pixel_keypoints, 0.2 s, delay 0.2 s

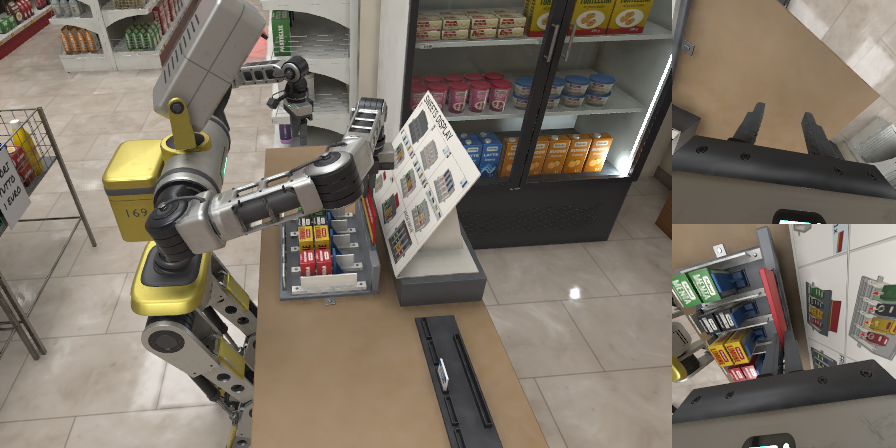R 77 -78 1191, 0 79 61, 100 -6 7, 4. L -112 -265 1485, 1 79 61, -45 -54 71, 53. Base. Camera 844, -1 -79 -61

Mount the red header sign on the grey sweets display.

R532391505526456505533455505 L460313500 B500500500
